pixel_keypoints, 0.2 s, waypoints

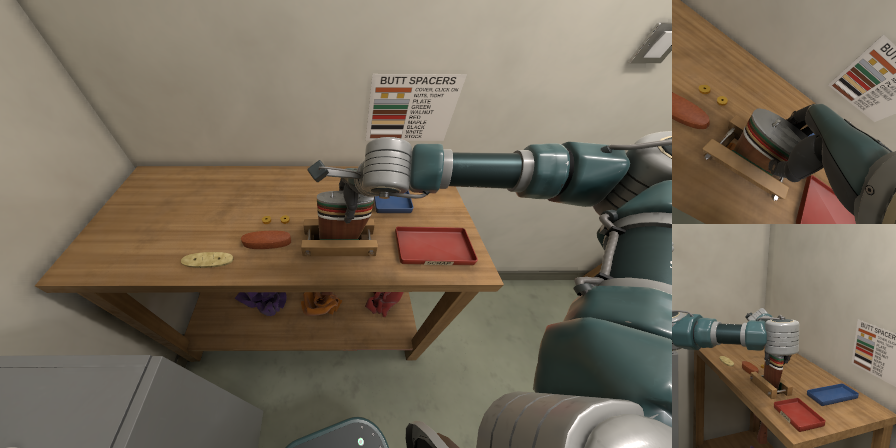R 24 -37 592, -13 65 75, -11 -76 64, 45, tips 16 16 125, 21 77 126, 4 76 125, -12 73 122, -28 73 109. Base. Head -18 48. Camera 1366, 1 -66 -75

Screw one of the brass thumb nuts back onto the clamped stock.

R519412500511492494508458505t500495500i500505500m500505500r500509500l501508500 B500500500 E500500
